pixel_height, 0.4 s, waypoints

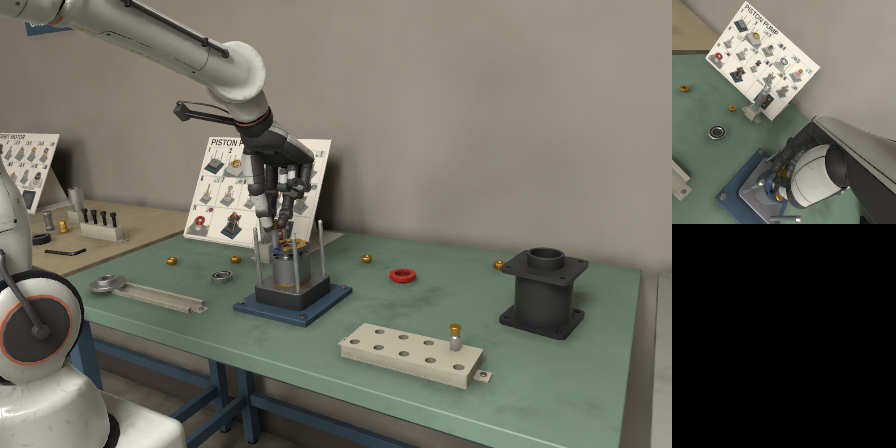R -135 262 954, -2 100 -6, 36 6 93, 4, tips 22 53 176, 34 76 178, 8 80 178, -14 61 80, -31 60 72. Base. Camera 432, -2 28 96, 100 5 0

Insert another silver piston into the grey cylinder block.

R272226155500500500496t500510497i499496499m501495498r500500500l501500500 B500500500
